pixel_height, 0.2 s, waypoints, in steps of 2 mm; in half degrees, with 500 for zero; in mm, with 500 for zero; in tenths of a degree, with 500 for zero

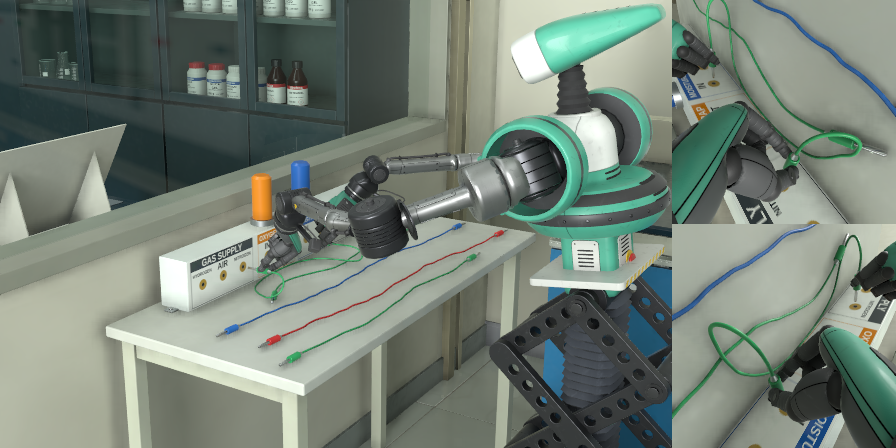R -26 736 2300, -39 72 57, -52 34 -78, 1, tips 16 36 125, 16 59 127, 7 45 64, -10 42 57, -22 42 52. L -162 735 2092, -68 72 14, -52 -34 -79, 2, tips 15 -35 124, 16 -59 125, 7 -44 64, -10 -42 57, -21 -41 52. Base. Camera 1574, 0 29 96, 100 0 0

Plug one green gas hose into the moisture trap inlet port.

R325238419502495503499t501509498i501491497m500500500r500500500l500500500 L264267419502498503498t501495499i501505498m500500500r500500499l500500500
